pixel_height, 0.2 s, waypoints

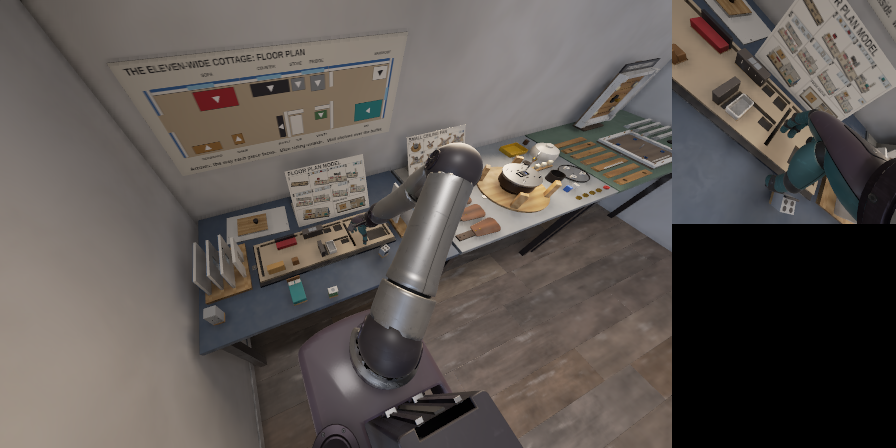R 103 804 573, 9 99 -13, -48 16 86, 71, tips 15 4 124, 24 90 125, 6 89 125, -10 40 66, -21 39 59. Base. Camera 943, 0 78 62, 100 0 0

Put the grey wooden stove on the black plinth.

R368236132500493504500t500500500i500500500m500500500r500500499l500500500 B500500500
